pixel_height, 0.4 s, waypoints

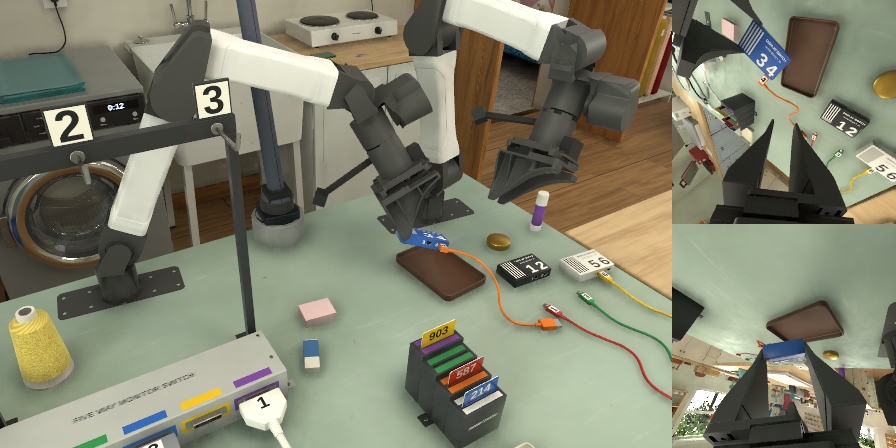R 112 508 759, 53 82 -23, -7 31 95, 49. L 266 444 767, -36 83 -42, 73 53 43, 26. Camera 607, 0 55 84, 100 -1 0

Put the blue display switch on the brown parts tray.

R412235076514538480490 L498194163500500500500
